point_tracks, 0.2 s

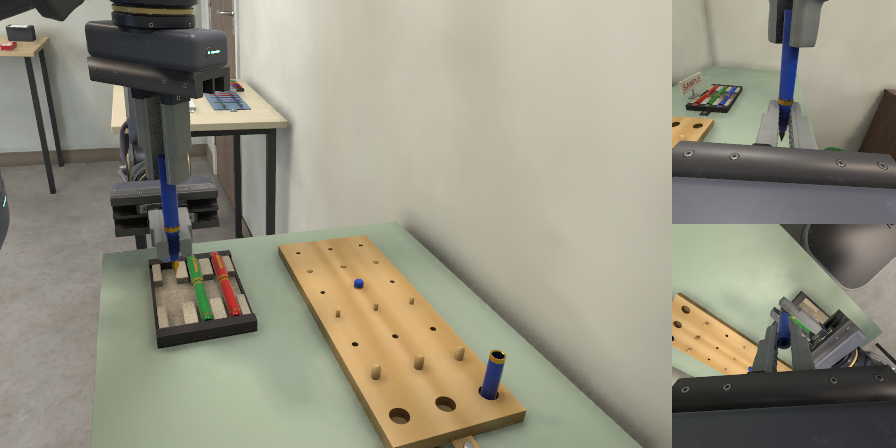R -154 -52 463, -6 90 43, -91 -23 34, 13. L -158 19 494, 35 42 -83, -93 10 -34, 10. Base. Camera 374, 6 -90 -43
0: (154.4, 26.0, 0.412)
1: (180.8, 169.7, 0.457)
2: (151.9, 162.9, 0.469)
10: (163.7, 196.3, 0.594)
11: (156.3, 244.8, 0.489)
12: (188.5, 241.2, 0.499)
base: (0.000, 0.000, 0.000)

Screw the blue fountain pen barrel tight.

0: (154.8, 27.0, 0.411)
1: (187.8, 172.3, 0.455)
2: (145.6, 162.3, 0.471)
10: (163.8, 196.5, 0.594)
11: (161.9, 244.2, 0.490)
12: (183.4, 241.8, 0.497)
